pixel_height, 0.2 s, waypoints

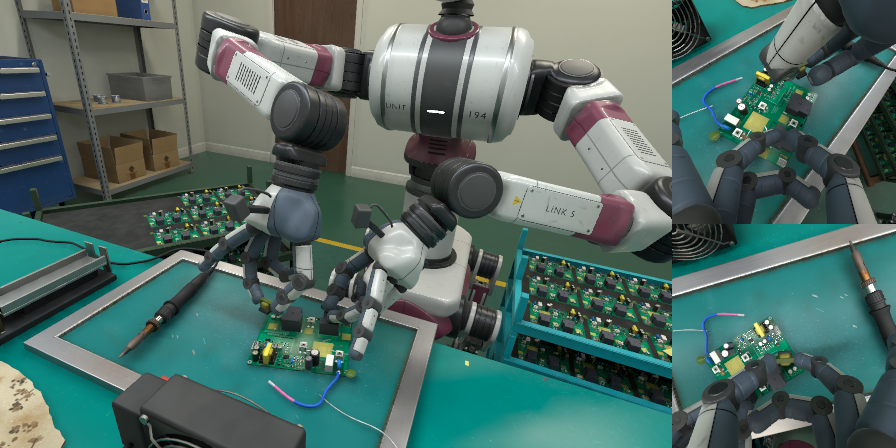R -72 297 404, -18 94 -28, -83 0 55, 17, tips 0 -17 145, 23 102 129, 0 18 146, -23 -22 97. L 16 318 415, -67 72 -17, -30 -5 95, 4, tips 0 12 145, 23 -103 128, 0 -10 147, -23 22 97. Camera 356, 2 42 91, 100 -5 0

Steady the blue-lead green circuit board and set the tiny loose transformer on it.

R272304047500506500485t500504498i500500500m500495498r500500500 L334308035500500500501t500499500i500500500m500500500r500500500
